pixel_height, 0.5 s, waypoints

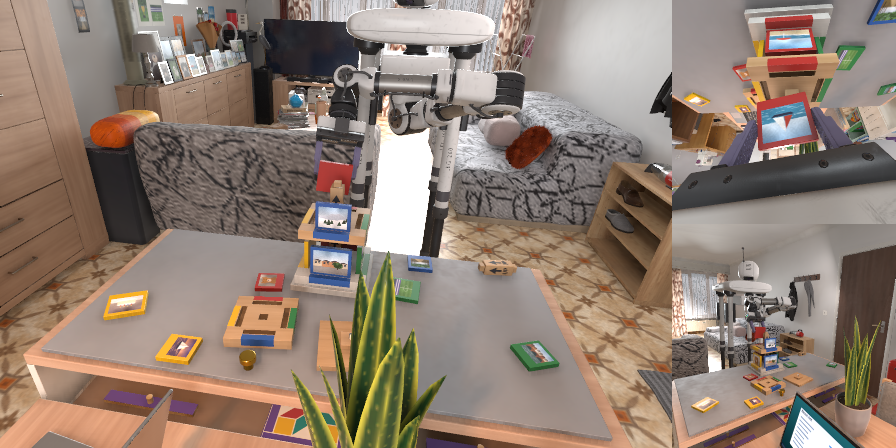R 8 317 881, -10 79 -60, 99 11 -2, 75. Base. Camera 568, 1 46 89, 100 -3 0

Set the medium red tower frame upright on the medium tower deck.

R341184217498517487490 B500500500
